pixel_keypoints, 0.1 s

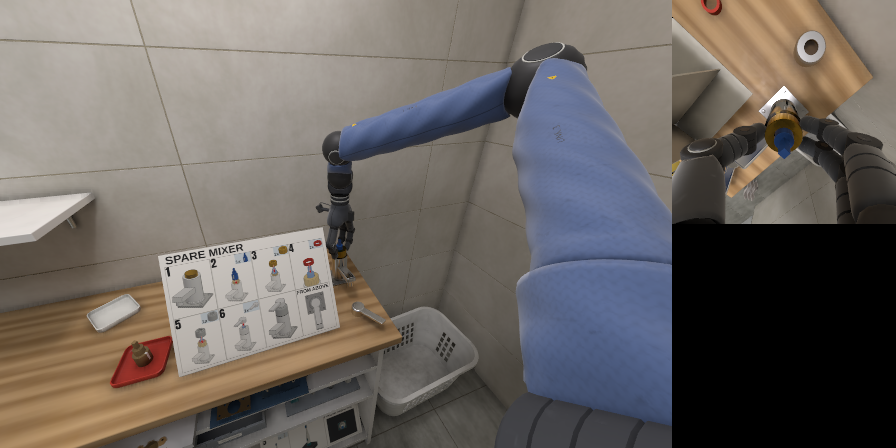R 12 86 855, 0 88 48, 48 -42 77, 42, tips 0 -34 177, 15 30 178, -15 30 178. Base. Camera 615, 0 -88 -48

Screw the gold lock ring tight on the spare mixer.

R503490502499540507506529497t500506498i500499499m500499499 B500500500
